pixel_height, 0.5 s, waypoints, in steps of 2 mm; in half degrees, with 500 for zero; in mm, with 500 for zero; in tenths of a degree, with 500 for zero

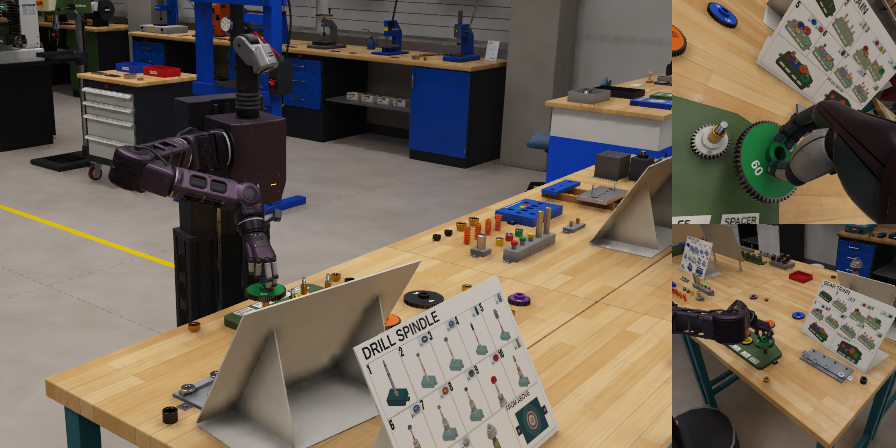R -147 705 1857, -1 100 1, 43 1 -90, 20, tips 12 25 105, 20 57 105, 5 58 106, -8 36 47, -18 35 42. Base. Camera 1671, 0 29 96, 100 -2 0

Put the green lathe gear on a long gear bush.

R265287477500500500485t501522492i498489497m500488495r500500500l500500500 B500500500
